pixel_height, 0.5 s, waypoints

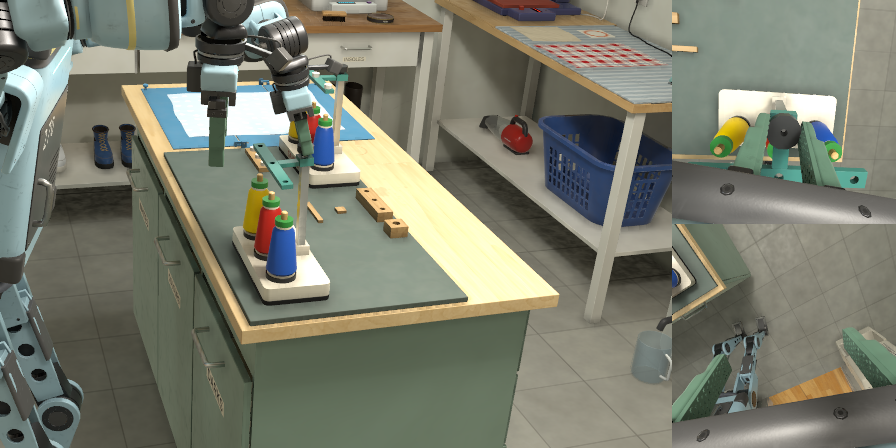R -129 504 1323, 0 100 0, 7 0 -100, 110. L -6 660 1752, 26 97 5, 17 1 -99, 29. Base. Camera 936, 3 42 91, 100 -8 0

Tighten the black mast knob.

R217141432 L305144277500500500513 B500500500
